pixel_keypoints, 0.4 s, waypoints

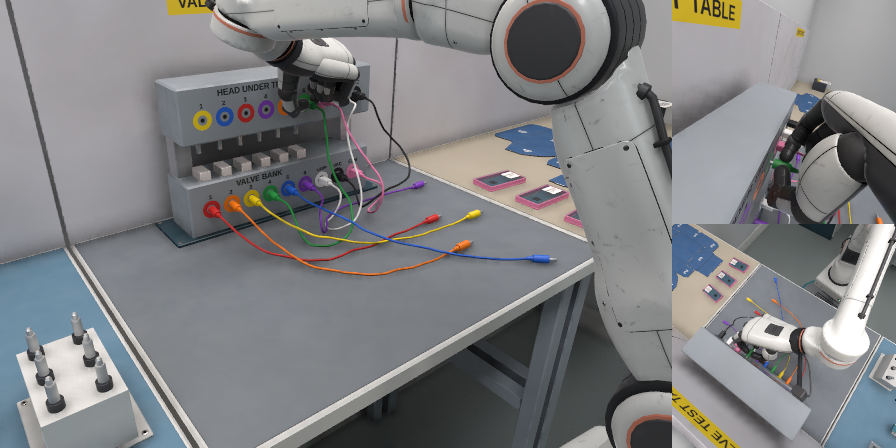R -44 -212 971, -7 55 83, 76 -51 40, 0, tips 25 51 155, 26 78 157, 9 64 89, -14 61 80, -31 60 72. Base. Camera 1312, 1 -89 -45

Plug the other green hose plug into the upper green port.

R479247497471331497481322499t500496500i500504500m500500500r499500500l501499500 B500500500
